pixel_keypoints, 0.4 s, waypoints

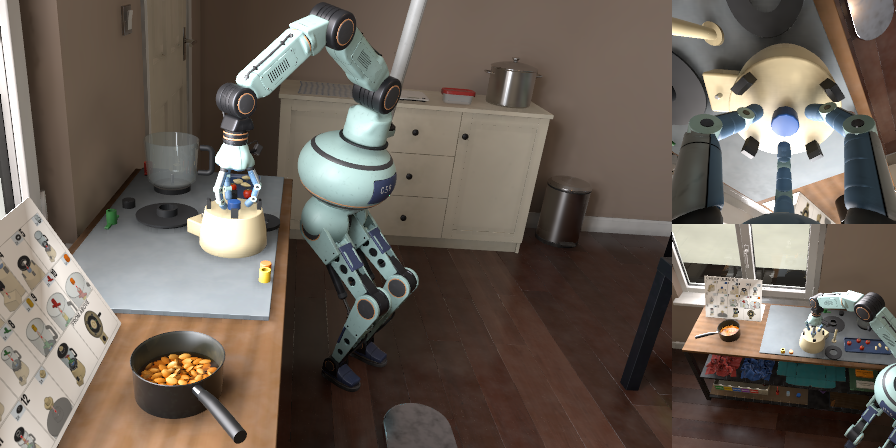R -257 -60 1519, -9 92 38, 48 38 -79, 55, tips 0 -35 146, 31 18 146, -31 18 146. Base. Camera 694, 9 -92 -39

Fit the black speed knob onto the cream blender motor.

R392374502386435504394451496t500499500i501501500m500500500 B500499500
